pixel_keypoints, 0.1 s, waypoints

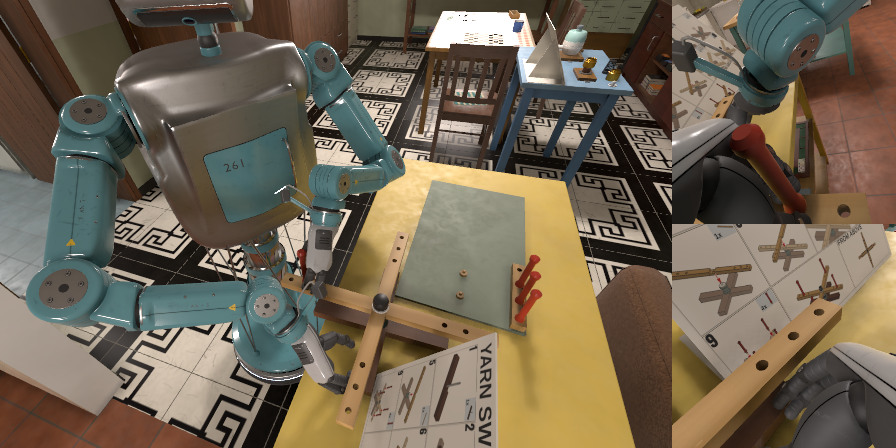R 30 268 641, 68 26 69, 10 89 -44, 39, tips 15 20 124, 21 74 126, 4 74 125. L -63 121 710, -27 68 68, -15 -73 67, 20, tips 15 -29 125, 22 -62 126, 4 -64 125. Base. Camera 678, -4 -72 -69

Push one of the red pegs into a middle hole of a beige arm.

R470704506511675508516728505t500500500i499510500m500500500 L500522502478558504481592485t500510500i500489500m500491500 B500500500
